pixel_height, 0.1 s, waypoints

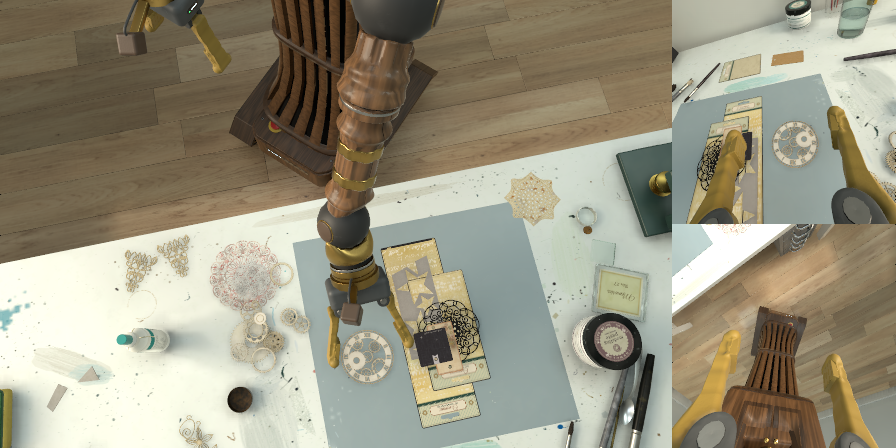R -203 634 407, 0 100 0, -84 0 55, 100. L 51 811 1, 20 58 -79, -97 -1 -25, 100. Camera 908, 0 97 23, 100 0 0

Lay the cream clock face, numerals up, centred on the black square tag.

R186039275 L364350094498504499500
